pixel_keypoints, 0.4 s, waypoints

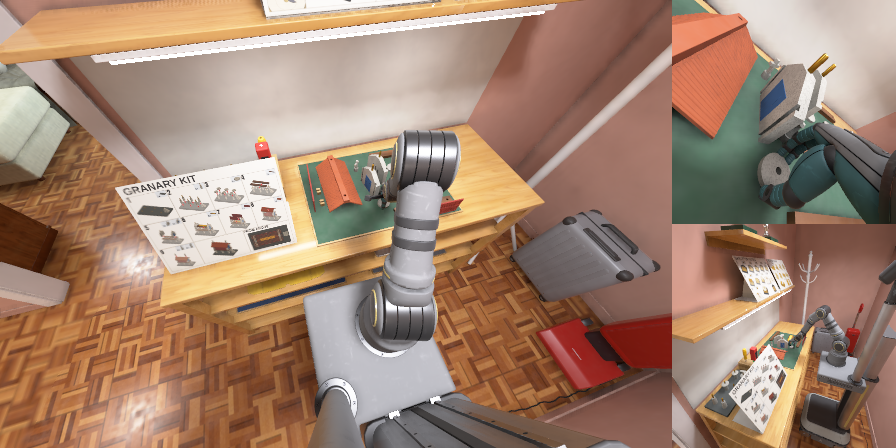R 184 -87 866, 1 53 85, 19 -83 52, 39, tips 13 12 104, 18 64 105, 3 64 105. Base. Head -15 58. Camera 715, 0 -53 -85

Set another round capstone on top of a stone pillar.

R553397374547445393546430387t501513498i500492499m500494499 B500500500
